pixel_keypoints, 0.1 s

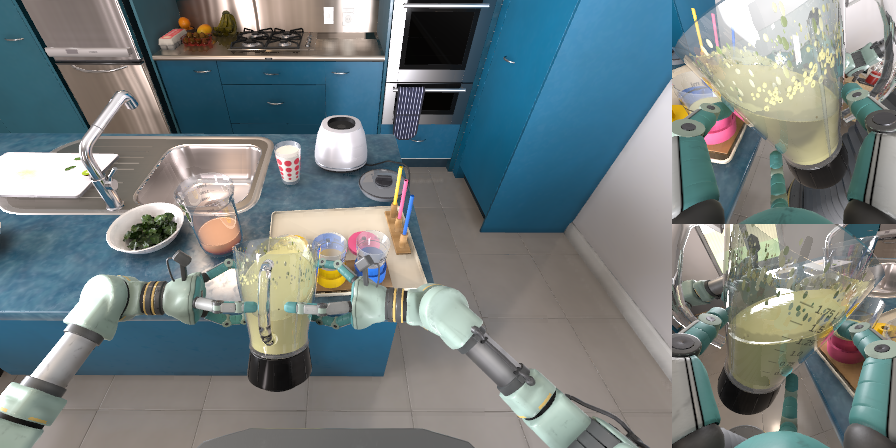R -54 138 606, -97 -3 25, 25 -1 97, 118, tips 0 -74 146, 53 44 145, -43 38 146. L -159 137 609, 98 3 20, 20 1 -98, 119, tips 0 75 146, 48 -48 145, -45 -40 146. Base. Head 0 43. Camera 643, 0 -73 -69

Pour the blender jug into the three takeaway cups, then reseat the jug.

R526615492451618502474597480t500507502i498485502m500486501 L354606494420617503424594481t500492502i503518503m502515501 B500500500
